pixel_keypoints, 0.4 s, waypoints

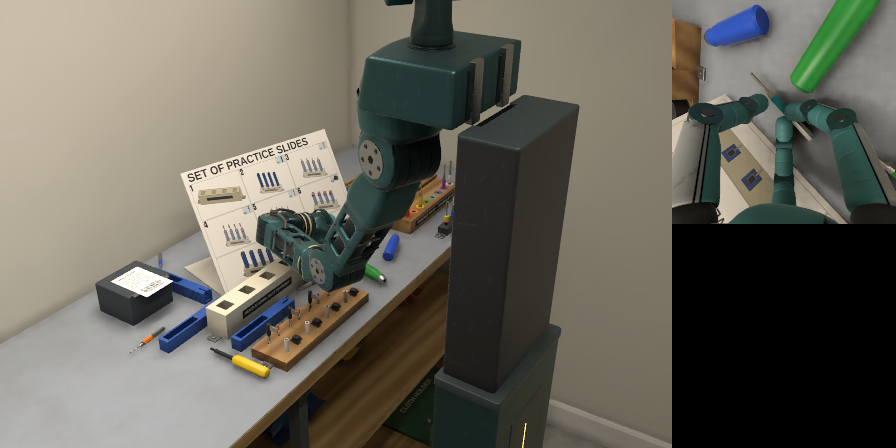R 19 75 1801, 51 51 69, -60 79 -13, 15, tips 0 -27 153, 9 5 150, -8 5 149. Base. Camera 922, -2 -89 -46

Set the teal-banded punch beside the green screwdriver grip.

R481510500509541500505551501t500501500i492495495m507495495 B500500500
